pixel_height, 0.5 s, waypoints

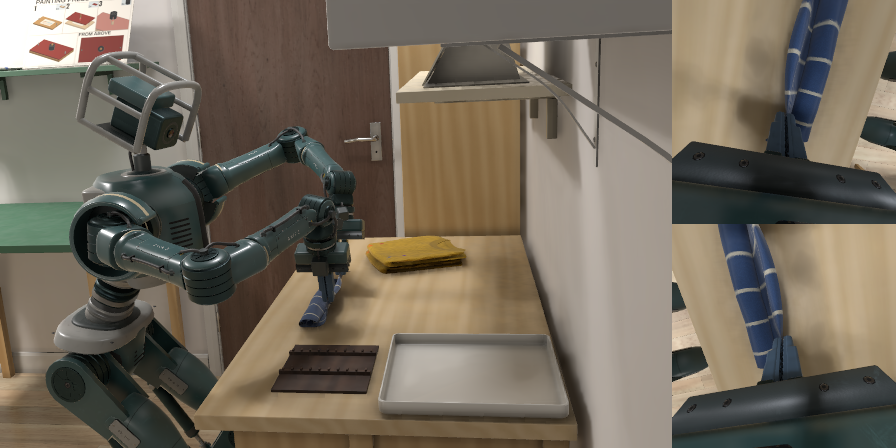R -48 530 1541, 5 96 26, 98 -1 -18, 2. L -20 530 1719, -5 96 -26, -98 -1 17, 2. Base. Camera 591, -1 24 97, 100 6 0

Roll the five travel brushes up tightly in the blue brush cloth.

R281283087499500500498 L300258088500500500498 B500500500
